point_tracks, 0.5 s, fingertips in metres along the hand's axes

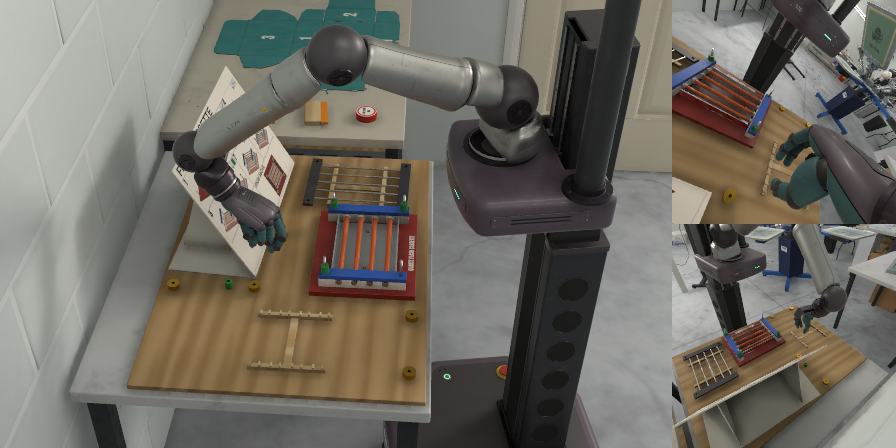R -143 36 1825, 2 78 63, 97 14 -21, 24, tips 15 27 124, 24 67 125, 7 66 126, -10 40 66, -22 39 60. Base. Camera 1345, -1 -78 -63
0: (257.4, 192.2, 1.750)
1: (251.0, 239.6, 1.830)
2: (272.6, 243.0, 1.820)
3 thumb: (0.015, 0.027, 0.124)
4 index: (0.024, 0.067, 0.125)
5 middle: (0.007, 0.066, 0.126)
6 ring: (-0.010, 0.040, 0.066)
7 little: (-0.022, 0.039, 0.060)
base: (0.000, 0.000, 0.000)

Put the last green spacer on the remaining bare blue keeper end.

0: (217.9, 200.3, 1.745)
1: (212.4, 249.9, 1.819)
2: (235.2, 248.1, 1.822)
3 thumb: (0.014, 0.027, 0.124)
4 index: (0.024, 0.066, 0.125)
5 middle: (0.006, 0.067, 0.126)
7 little: (-0.021, 0.039, 0.060)
